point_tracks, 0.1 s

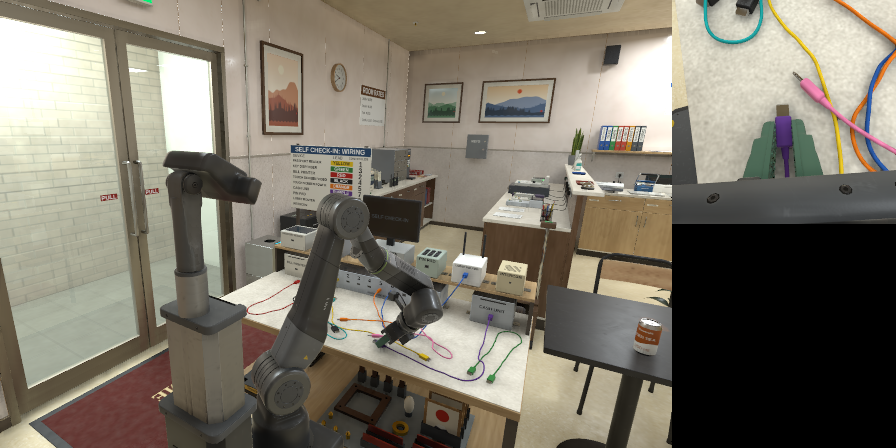R 145 373 1169, -49 63 60, 67 -16 72, 14. Base. Camera 656, 2 -97 -24
0: (403.8, 323.3, 1.097)
1: (377.7, 343.1, 1.157)
2: (383.9, 338.9, 1.181)
base: (0.000, 0.000, 0.000)

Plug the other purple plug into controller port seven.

0: (406.1, 323.1, 1.092)
1: (381.0, 342.2, 1.156)
2: (384.7, 339.7, 1.171)
